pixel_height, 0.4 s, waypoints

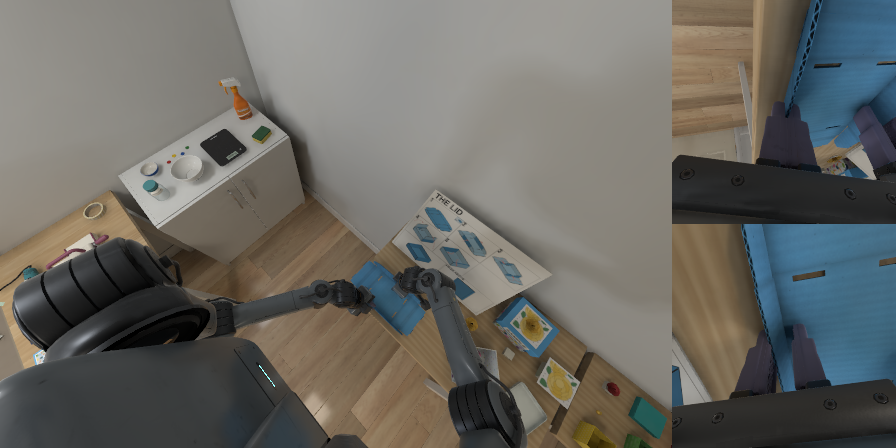R 256 912 133, 7 99 7, -70 10 -70, 20. L 133 907 62, 52 85 -8, 66 -34 67, 2. Base. Camera 936, 0 92 40, 100 0 0

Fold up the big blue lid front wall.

R400285029502500509504 L370303028494500506498
